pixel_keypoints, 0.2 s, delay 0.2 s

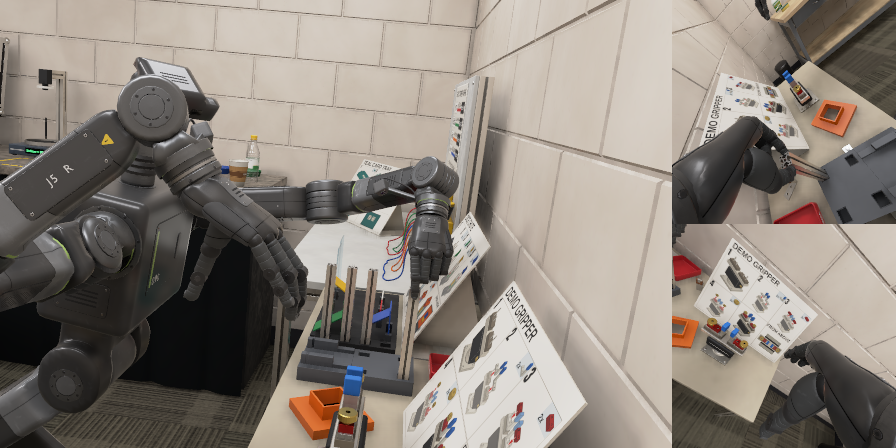R -104 82 683, -10 97 20, 99 12 -8, 96, tips 15 -12 123, 21 106 124, 4 106 125, -13 107 122, -28 104 102. L 145 120 1108, -10 98 20, 12 -18 98, 7, tips 15 -31 124, 16 -60 125, 7 -45 63, -10 -42 56, -22 -42 51. Base. Camera 524, 10 -97 -20

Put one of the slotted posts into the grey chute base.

R414451500 L586502503578595499578600505t501488497i502511496m500500500r500500500l500500500 B500500500
